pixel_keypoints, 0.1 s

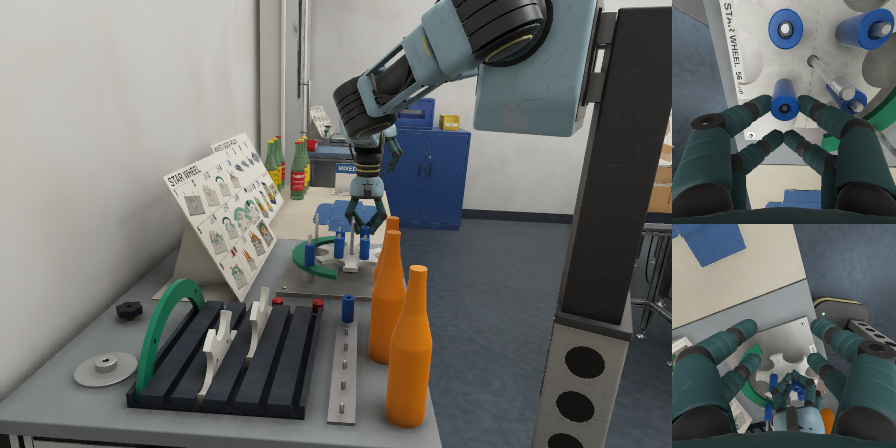R 122 -161 1306, 0 95 30, 93 12 -36, 46, tips 18 -31 131, 19 31 131, -19 31 130, -19 -31 130. L 74 8 1176, -2 95 30, -100 -4 5, 18, tips 18 17 131, 19 -16 130, -19 -7 129, -19 6 128. Base. Camera 426, 4 -96 -29

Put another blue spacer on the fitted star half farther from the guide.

R543349500530412501554415499t500500500i500500500m500500500r500500500 L530441503524510503532511504t500494498i502510496m500503499r500497499 B500500500
